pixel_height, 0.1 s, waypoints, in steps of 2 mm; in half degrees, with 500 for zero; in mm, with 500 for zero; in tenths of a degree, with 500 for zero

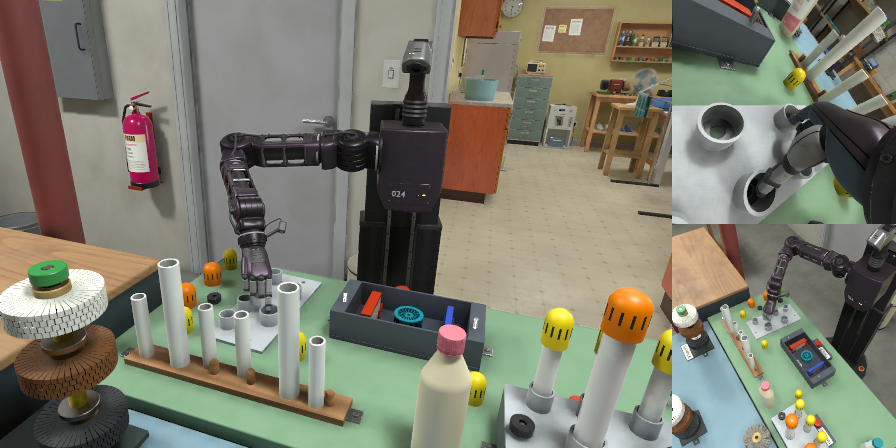R -147 534 875, 0 100 0, 32 0 -95, 60, tips 12 -9 103, 14 89 104, 5 37 62, -8 34 55, -18 32 50. Base. Camera 1451, 1 37 93, 100 -3 0

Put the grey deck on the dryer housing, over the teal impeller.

R262296459500500500484t500512503i499484504m500500500r500498498l500500499 B500500500
